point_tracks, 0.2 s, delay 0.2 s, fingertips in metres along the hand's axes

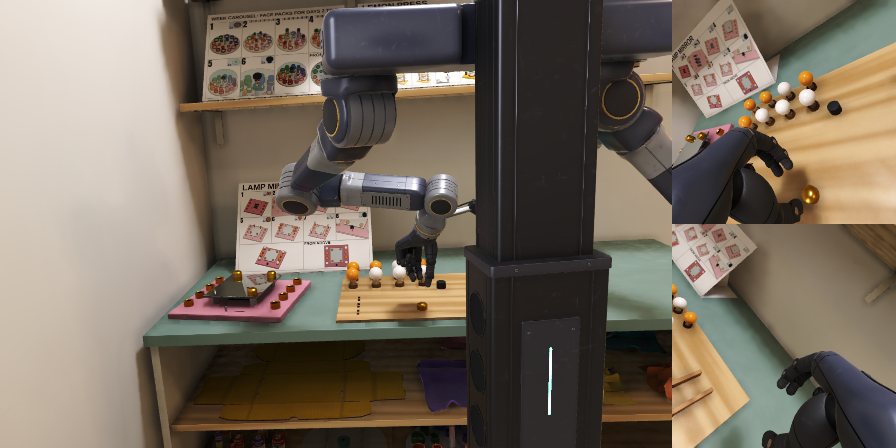R 542 -85 1271, 1 94 33, -34 -31 89, 50, tips 15 14 124, 24 79 126, 6 79 125, -10 41 66, -22 39 60. L 198 124 1203, 5 98 20, 35 17 -92, 34, tips 15 -22 124, 24 -71 125, 6 -71 125, -10 -41 66, -21 -39 60. Base. Camera 460, -6 -98 -20
0: (564.5, 138.8, 1.231)
1: (568.5, 191.6, 1.240)
2: (547.8, 184.4, 1.302)
3 thumb: (0.015, 0.014, 0.124)
4 index: (0.024, 0.079, 0.126)
5 middle: (0.006, 0.079, 0.125)
6 ring: (-0.010, 0.041, 0.066)
7 little: (-0.022, 0.039, 0.060)
10: (419.8, 226.0, 1.179)
11: (426.9, 280.0, 1.179)
12: (415.1, 273.8, 1.228)
13 thumb: (0.015, -0.022, 0.124)
14 index: (0.024, -0.071, 0.125)
15 middle: (0.006, -0.071, 0.125)
16 ring: (-0.010, -0.041, 0.066)
17 little: (-0.021, -0.039, 0.060)
base: (0.000, 0.000, 0.000)

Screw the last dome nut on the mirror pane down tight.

0: (564.6, 138.9, 1.231)
1: (568.5, 191.7, 1.240)
2: (547.9, 184.6, 1.302)
4 index: (0.024, 0.080, 0.126)
10: (419.8, 230.9, 1.181)
11: (427.2, 284.8, 1.181)
12: (415.2, 278.4, 1.230)
13 thumb: (0.015, -0.023, 0.124)
14 index: (0.023, -0.071, 0.125)
15 middle: (0.005, -0.071, 0.125)
16 ring: (-0.010, -0.040, 0.065)
17 little: (-0.021, -0.039, 0.059)
